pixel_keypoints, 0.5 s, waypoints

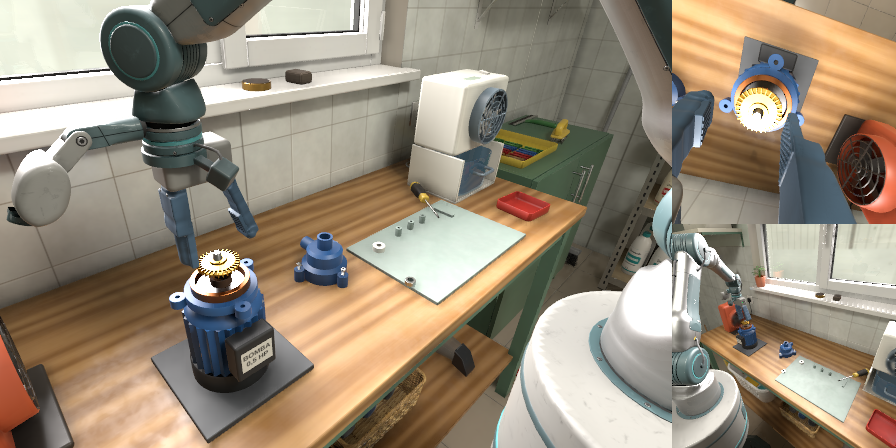R -186 39 524, -4 86 51, -73 32 -60, 72. Base. Camera 539, 3 -86 -50

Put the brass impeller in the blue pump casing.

R349457541 B500500500
